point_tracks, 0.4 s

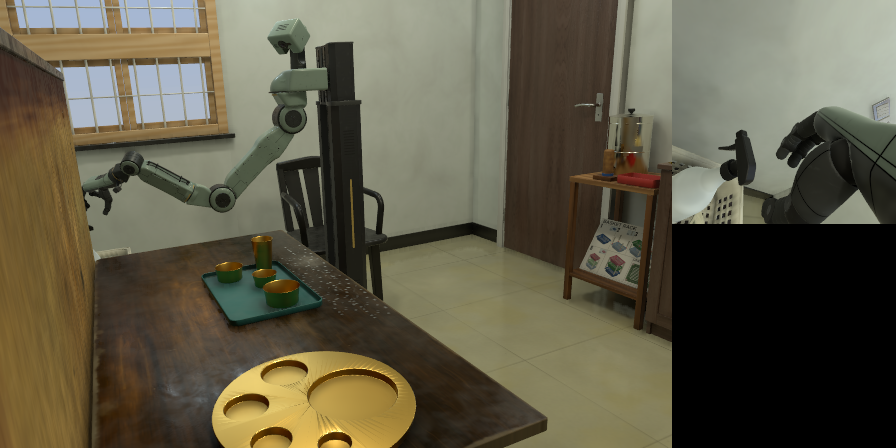R -913 -59 1967, -26 78 57, -96 -26 -9, 54, tips 20 19 149, 31 93 150, 8 93 150, -13 49 80. Base. Camera 1185, -5 -97 -25
0: (94.4, 181.4, 1.898)
1: (104.4, 210.0, 1.970)
2: (84.8, 205.0, 1.963)
3: (0.020, 0.019, 0.149)
4: (0.031, 0.093, 0.150)
5: (0.008, 0.093, 0.150)
6: (-0.013, 0.049, 0.080)
base: (0.000, 0.000, 0.000)

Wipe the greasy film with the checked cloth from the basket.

0: (94.5, 176.4, 1.932)
1: (103.9, 208.0, 1.975)
2: (86.8, 203.2, 1.988)
